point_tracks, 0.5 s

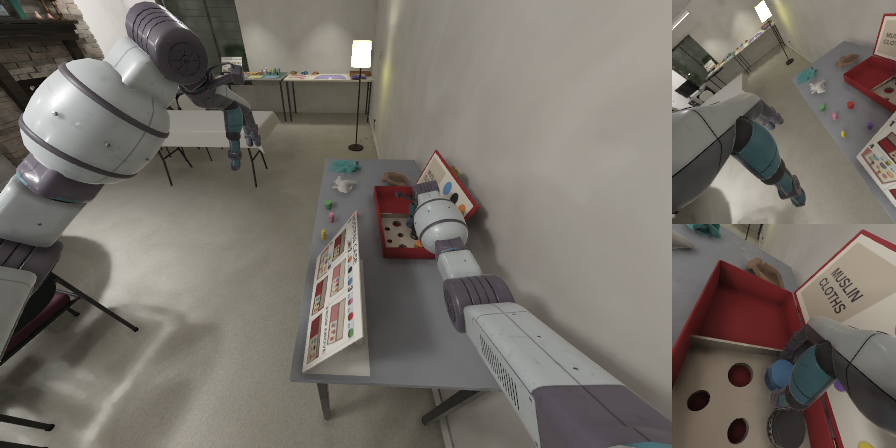R 365 -23 1059, 0 75 66, 46 -59 67, 60, tips 21 18 153, 30 99 155, 5 98 155. L -236 -191 587, 0 75 66, -5 66 -75, 119, tips 21 13 152, 30 -130 154, 6 -130 154. Base. Head 3 41. Camera 741, 0 -75 -66
0: (418.5, 197.1, 0.979)
1: (410.3, 223.1, 1.032)
2: (414.2, 213.3, 1.085)
3: (0.021, 0.018, 0.153)
4: (0.030, 0.099, 0.155)
5: (0.005, 0.098, 0.155)
10: (230.6, 98.7, 0.507)
11: (234.7, 162.0, 0.535)
12: (253.2, 139.7, 0.639)
13: (0.021, 0.013, 0.152)
14: (0.030, -0.130, 0.154)
15: (0.006, -0.130, 0.154)
base: (0.000, 0.000, 0.000)
head: (0.045, 0.724)

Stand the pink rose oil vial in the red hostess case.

0: (419.3, 184.1, 0.911)
1: (410.7, 212.6, 0.964)
2: (414.3, 202.6, 1.018)
4: (0.030, 0.098, 0.155)
10: (230.6, 98.6, 0.507)
11: (234.7, 161.9, 0.535)
12: (253.2, 139.6, 0.638)
